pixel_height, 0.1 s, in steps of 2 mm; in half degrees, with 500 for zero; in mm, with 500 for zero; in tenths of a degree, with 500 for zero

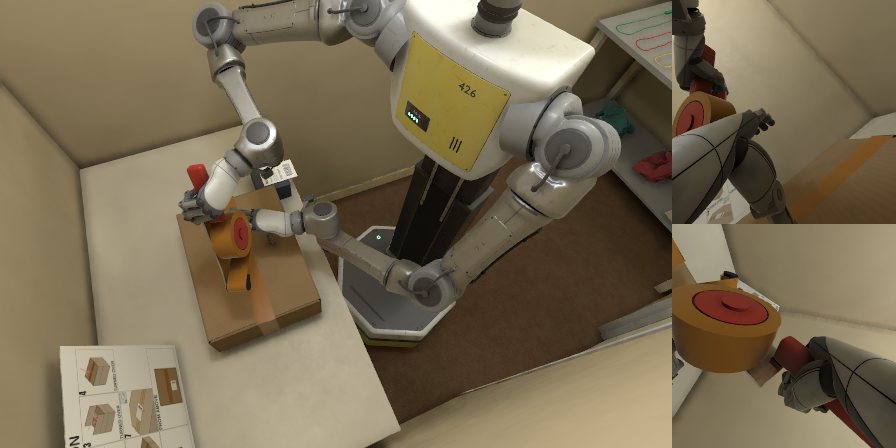R -315 714 430, -89 44 -7, 2 -12 -99, 0, tips 23 67 114, 22 44 80, 6 38 76, -10 32 72. L -233 929 495, -72 68 -9, 68 73 7, 104, tips 6 39 114, 25 -142 112, 6 -143 112, -12 -143 108. Base. Camera 1886, 2 87 49, 100 -2 0

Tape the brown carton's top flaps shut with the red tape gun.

R180207581488511489500t505522481i501501479m499508479r498513482 L243234474500499506499t499506495i500499500r500500501 B500500500
